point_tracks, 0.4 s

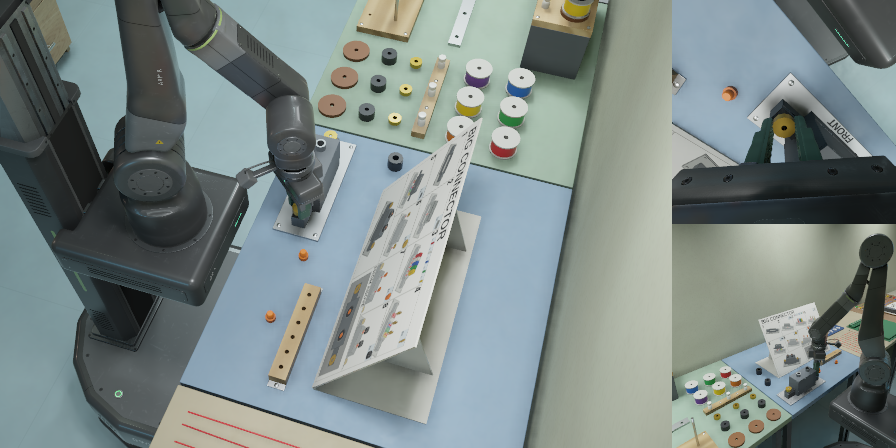R -67 -33 1382, 2 52 86, -52 -73 45, 24. Base. Camera 1188, 0 -56 -83
0: (294.0, 166.4, 1.279)
1: (304.2, 213.7, 1.372)
2: (292.0, 196.2, 1.392)
base: (0.000, 0.000, 0.000)

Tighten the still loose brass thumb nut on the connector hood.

0: (294.1, 166.3, 1.280)
1: (304.6, 217.4, 1.368)
2: (291.7, 192.5, 1.396)
